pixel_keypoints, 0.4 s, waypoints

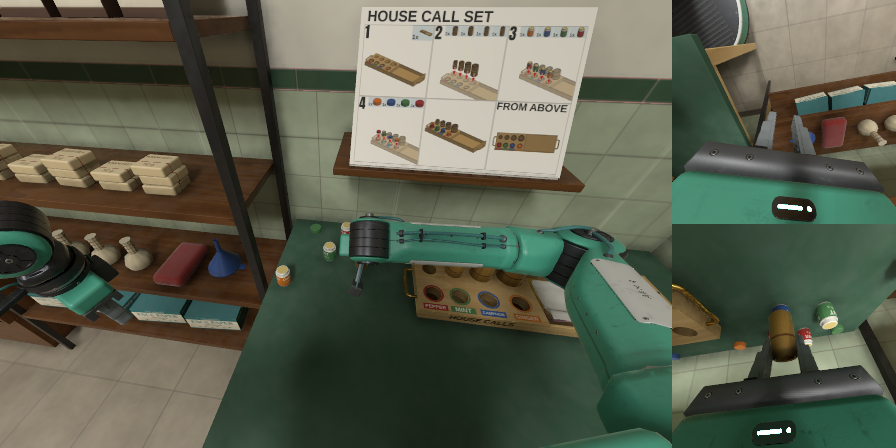R 70 71 668, 5 20 98, -100 -7 6, 33. L -389 157 457, -1 67 74, -88 -35 31, 24. Base. Head -8 40. Camera 1415, 0 -76 -64

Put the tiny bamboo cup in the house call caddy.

R585534495589547485571540497 L230578499275622500290638500 B500500500
